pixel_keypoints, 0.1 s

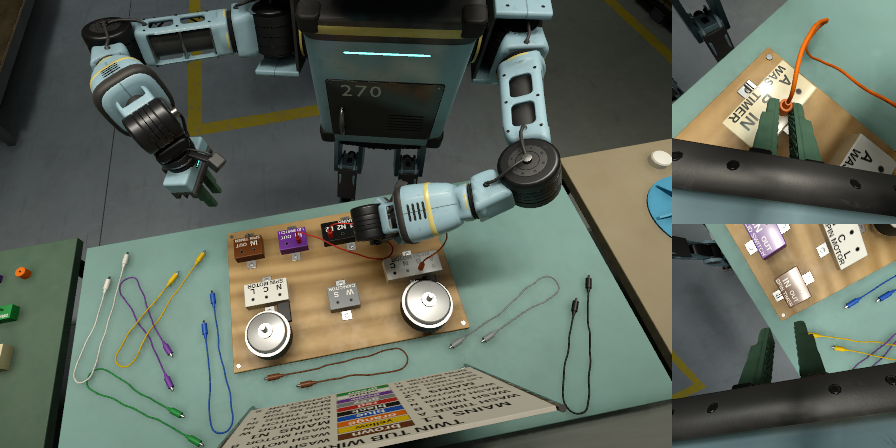R -260 -61 820, 20 48 85, -11 88 -47, 23. L 183 -13 976, 55 -5 83, 64 67 -38, 12. Base. Camera 916, -5 -48 -88

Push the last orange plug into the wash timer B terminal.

R347403499 L550496505574497507569488503 B500500500
